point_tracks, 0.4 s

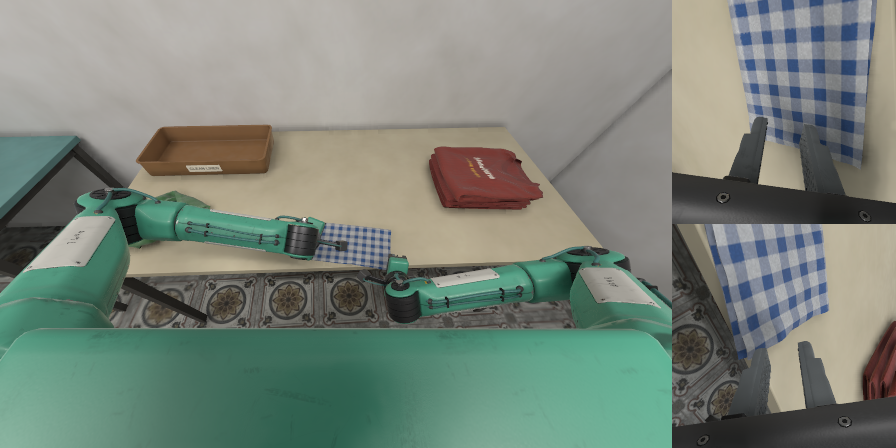R 171 118 698, 11 -26 96, 8 -96 -27, 24. L -64 43 714, 7 4 100, -36 93 -1, 28. Base. Head 0 55. Camera 1487, 0 -57 -82
0: (395.7, 280.3, 0.583)
1: (389.0, 267.3, 0.704)
2: (391.1, 254.3, 0.692)
10: (307.9, 237.7, 0.595)
11: (312.2, 243.7, 0.714)
12: (317.7, 229.5, 0.715)
base: (0.000, 0.000, 0.000)
head: (0.001, 0.958)

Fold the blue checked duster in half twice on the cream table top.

0: (396.5, 287.1, 0.581)
1: (389.7, 271.5, 0.702)
2: (391.9, 258.7, 0.688)
10: (322.9, 225.2, 0.596)
11: (323.5, 237.7, 0.711)
12: (332.3, 225.3, 0.716)
